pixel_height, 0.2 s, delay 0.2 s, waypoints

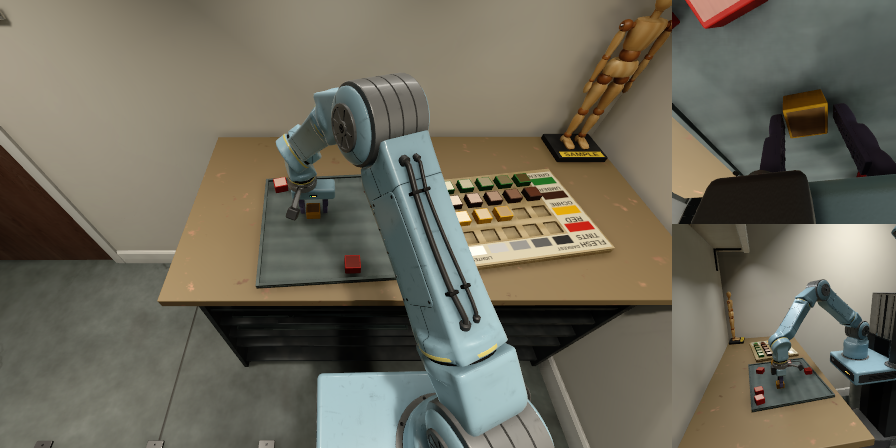R -81 630 564, -1 100 1, 100 1 4, 46. Base. Camera 662, 0 78 63, 100 0 0

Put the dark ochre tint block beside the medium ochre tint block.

R304207033500500500460 B500499500
